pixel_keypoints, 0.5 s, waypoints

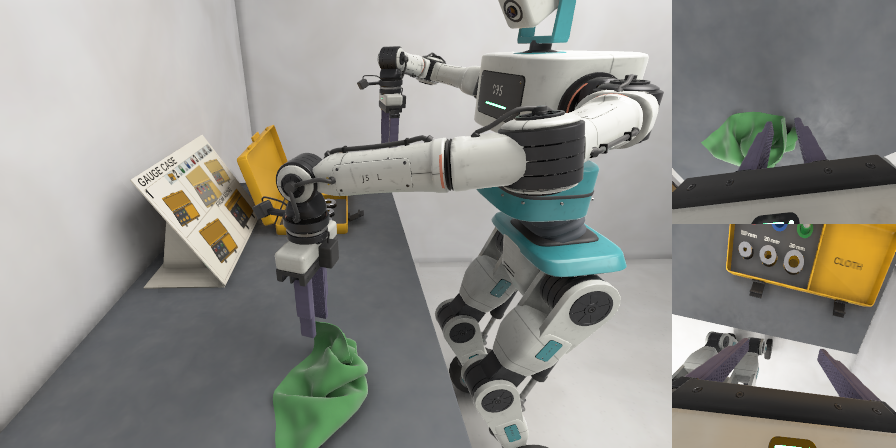R 165 -236 1167, 3 90 43, -5 -43 90, 128. L -37 166 646, 4 90 44, 37 -42 83, 40. Base. Camera 497, -3 -90 -43

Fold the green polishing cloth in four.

R552327500 L474562507481644481476654532 B500500500
